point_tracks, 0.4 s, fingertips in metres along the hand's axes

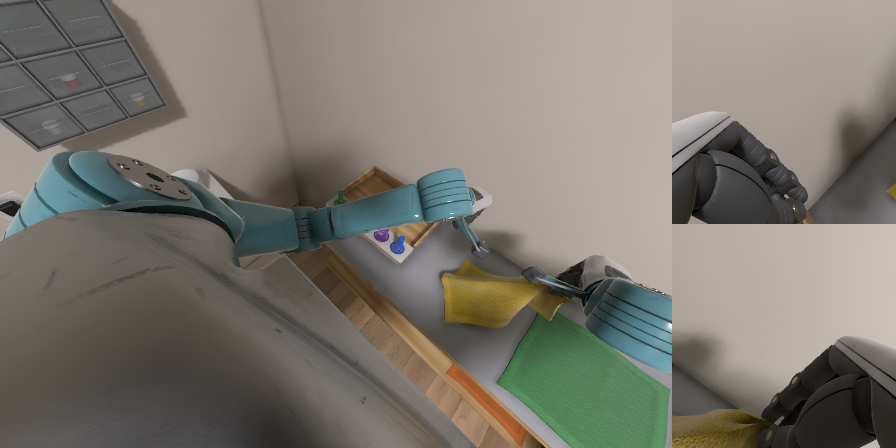R 427 119 426, 18 46 87, 78 -60 16, 3, tips 15 35 125, 22 54 127, 4 52 126. L 284 -2 511, 17 46 87, -79 60 -16, 0, tips 14 -40 123, 22 -50 125, 4 -49 124. Base. Camera 583, 0 -58 -82
0: (617.5, 267.2, 0.322)
1: (555.7, 289.2, 0.425)
2: (563.1, 281.6, 0.428)
3 thumb: (0.015, 0.035, 0.125)
4 index: (0.022, 0.054, 0.127)
5 middle: (0.004, 0.052, 0.126)
10: (480.1, 191.1, 0.406)
11: (456.6, 224.6, 0.509)
12: (462.7, 219.3, 0.512)
13 thumb: (0.014, -0.040, 0.123)
14 index: (0.022, -0.050, 0.125)
15 middle: (0.004, -0.049, 0.124)
base: (0.000, 0.000, 0.000)

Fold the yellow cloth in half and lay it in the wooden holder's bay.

0: (616.7, 267.2, 0.322)
1: (555.7, 288.7, 0.425)
2: (562.2, 282.0, 0.428)
3 thumb: (0.016, 0.051, 0.120)
4 index: (0.021, 0.042, 0.122)
5 middle: (0.005, 0.047, 0.124)
10: (480.0, 191.4, 0.407)
11: (456.5, 224.8, 0.510)
12: (462.6, 219.6, 0.513)
13 thumb: (0.015, -0.042, 0.123)
14 index: (0.021, -0.048, 0.125)
